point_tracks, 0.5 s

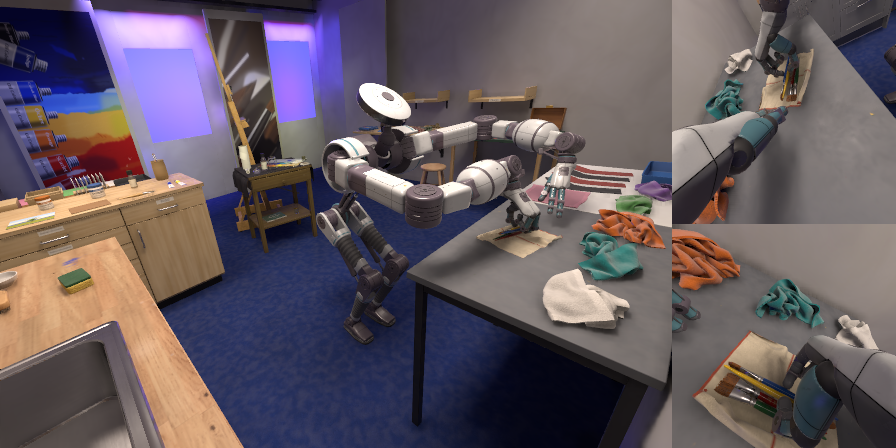R 720 24 1213, 3 83 56, 41 50 -76, 7, tips 24 37 133, 27 73 135, 9 56 81. L 958 -98 1355, 20 79 58, 45 -60 66, 35, tips 73 -128 92, 38 -177 119, 6 -189 126. Base. Camera 1407, -8 -91 -41
0: (527.1, 202.7, 1.146)
1: (514.3, 227.2, 1.224)
2: (520.2, 230.8, 1.203)
3: (0.024, 0.037, 0.133)
4: (0.027, 0.073, 0.135)
5: (0.009, 0.056, 0.081)
10: (558.1, 177.0, 1.286)
11: (552.1, 197.3, 1.374)
12: (552.2, 204.3, 1.337)
13: (0.073, -0.128, 0.092)
14: (0.038, -0.177, 0.119)
15: (0.006, -0.189, 0.126)
base: (0.000, 0.000, 0.000)

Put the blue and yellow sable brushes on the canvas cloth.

0: (527.0, 203.7, 1.148)
1: (515.0, 228.6, 1.223)
2: (519.4, 231.2, 1.207)
3: (0.025, 0.040, 0.132)
4: (0.028, 0.070, 0.134)
5: (0.009, 0.055, 0.081)
10: (558.1, 177.0, 1.286)
11: (552.1, 197.4, 1.373)
12: (552.2, 204.2, 1.338)
14: (0.038, -0.177, 0.120)
